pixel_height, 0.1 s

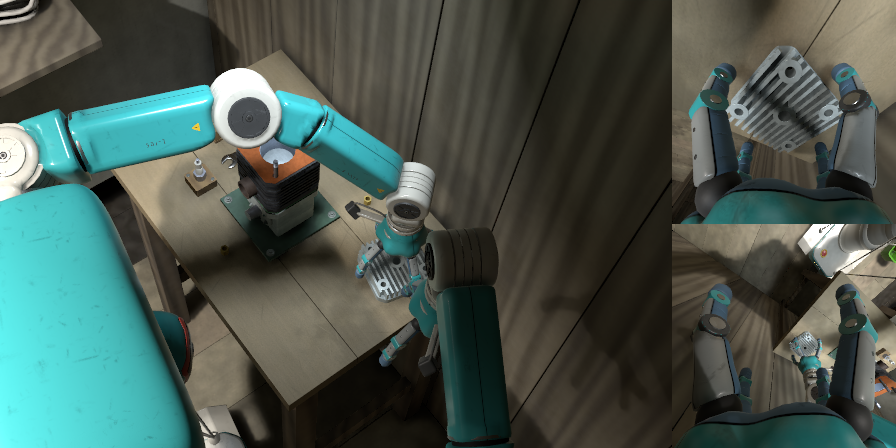R 170 1081 463, 0 100 0, -45 0 89, 126, tips 0 -73 123, 72 0 123, 0 72 123, -72 0 123. L 156 1358 724, -1 100 -1, -40 0 92, 123, tips 0 69 124, 69 0 124, 0 -68 124, -69 0 124. Base. Camera 1399, 3 86 50, 100 -4 0

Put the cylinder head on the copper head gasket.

R434335318m500500500 L395262023500500500482t500490499i490500499m500510499r511500499
